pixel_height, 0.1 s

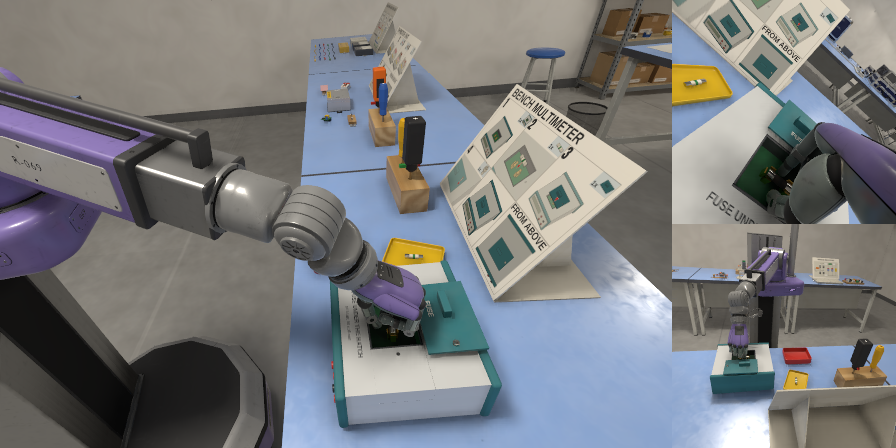R 50 433 318, -7 100 0, 100 7 4, 6, tips 15 29 122, 16 64 122, 7 36 87, -9 32 78, -18 32 70. Camera 517, -4 61 79, 100 7 0

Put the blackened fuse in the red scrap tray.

R389321080500500500496t500504500i500499500m500500500r500500500l500500501
